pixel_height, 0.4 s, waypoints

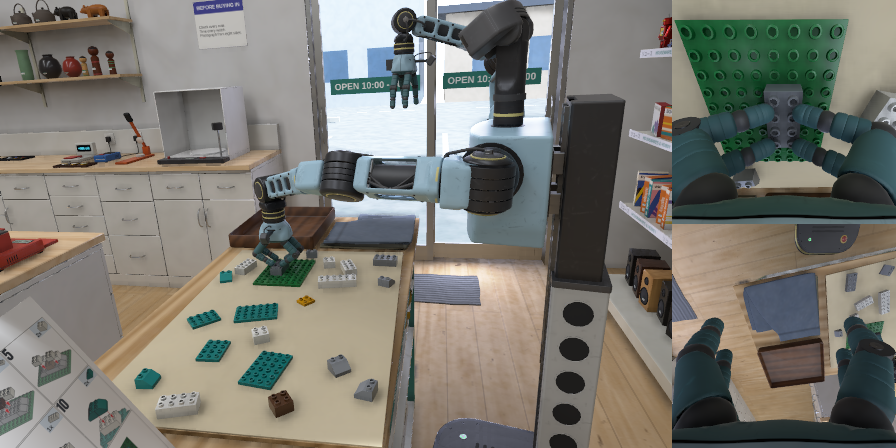R 199 93 1403, 0 100 0, -39 0 -92, 112, tips 19 -66 131, 19 66 131, -19 66 131, -19 -66 131. L -181 488 1143, 1 100 1, -98 0 22, 14, tips 19 14 108, 19 -16 108, -19 -16 108, -19 15 108. Base. Camera 518, -2 31 95, 100 6 0

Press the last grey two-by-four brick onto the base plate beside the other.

R404101426 L279265032500500500509t500506500i500495500m500495500r500505500 B500500500
